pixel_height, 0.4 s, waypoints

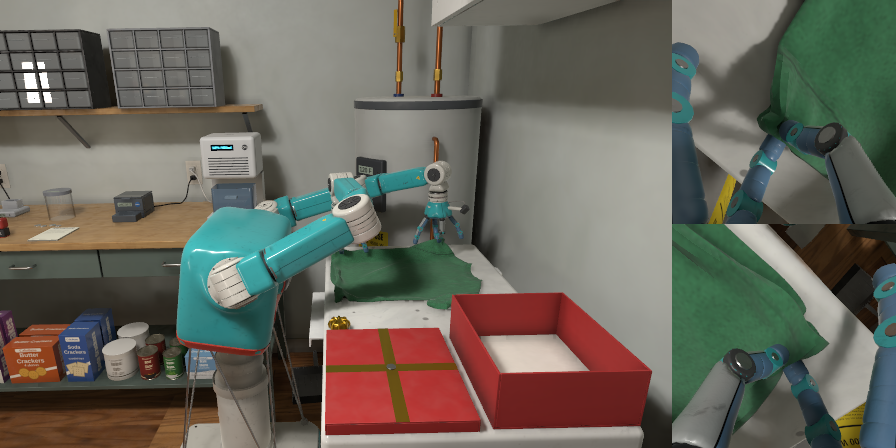R 10 484 1315, -1 100 9, 4 -9 99, 0, tips 0 -5 123, 78 0 121, 0 8 125, -76 0 122. L 321 469 1361, 5 100 -1, 13 -2 -99, 0, tips 0 5 123, 75 0 122, 0 -7 125, -76 0 122. Base. Camera 529, 0 29 96, 100 2 0

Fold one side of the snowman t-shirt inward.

R341248048500500500500t500536463i498500501m500454438r500500500 L438237065t500465465i501500500m500545439r500500500 B500500501
